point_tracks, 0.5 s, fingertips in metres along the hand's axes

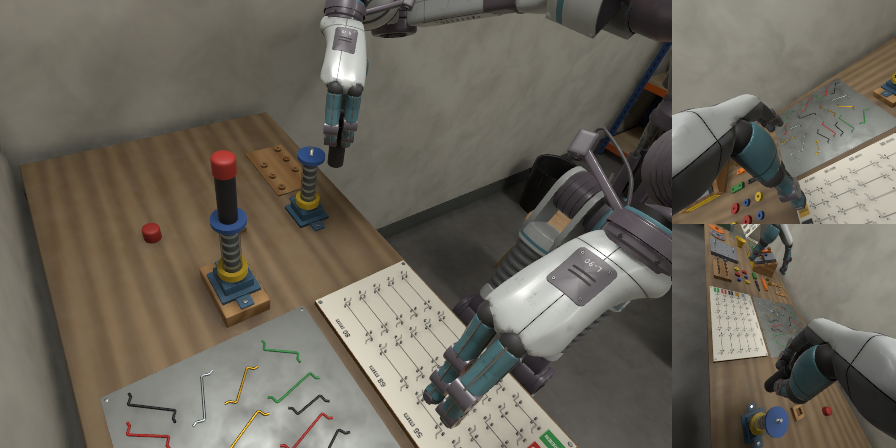R 8 -159 739, -11 72 69, -12 68 -72, 18, tips 22 39 153, 34 76 155, 9 79 154. L 160 141 443, -11 71 69, 83 -32 46, 119, tips 21 13 152, 30 -130 154, 6 -130 154. Base. Camera 644, 11 -71 -69
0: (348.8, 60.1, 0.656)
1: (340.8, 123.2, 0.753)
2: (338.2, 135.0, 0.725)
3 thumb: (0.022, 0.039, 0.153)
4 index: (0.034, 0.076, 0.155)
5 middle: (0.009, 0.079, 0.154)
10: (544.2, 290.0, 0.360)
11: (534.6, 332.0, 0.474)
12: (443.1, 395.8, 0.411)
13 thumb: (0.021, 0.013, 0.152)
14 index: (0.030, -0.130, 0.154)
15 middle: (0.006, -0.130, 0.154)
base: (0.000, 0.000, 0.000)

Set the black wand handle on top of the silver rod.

0: (307.1, 37.6, 0.692)
1: (304.7, 102.7, 0.783)
2: (300.2, 108.6, 0.766)
3 thumb: (0.024, 0.061, 0.146)
4 index: (0.032, 0.066, 0.151)
5 middle: (0.008, 0.068, 0.150)
10: (544.1, 289.0, 0.359)
11: (534.5, 331.5, 0.474)
12: (443.1, 395.1, 0.411)
